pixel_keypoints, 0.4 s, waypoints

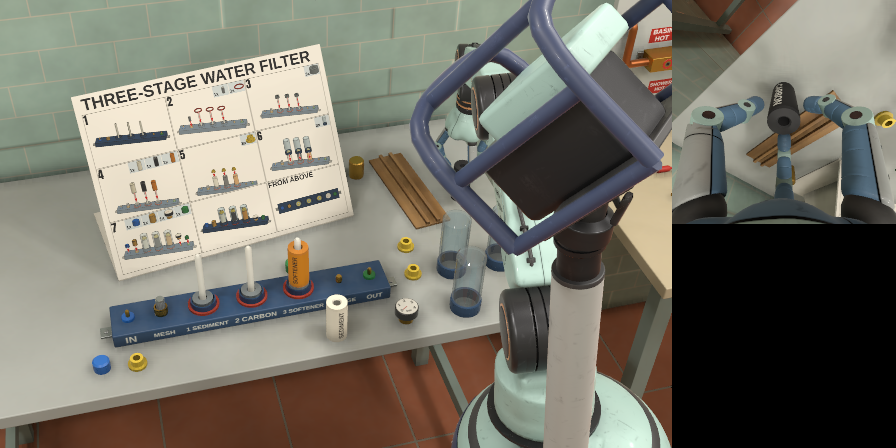R 268 -121 1954, -1 76 65, -79 40 -47, 52, tips 0 -34 146, 29 17 146, -29 17 147. Base. Camera 1266, 1 -76 -65

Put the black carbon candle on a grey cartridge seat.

R631343500636405499615421501t500506500i496497500m505496500
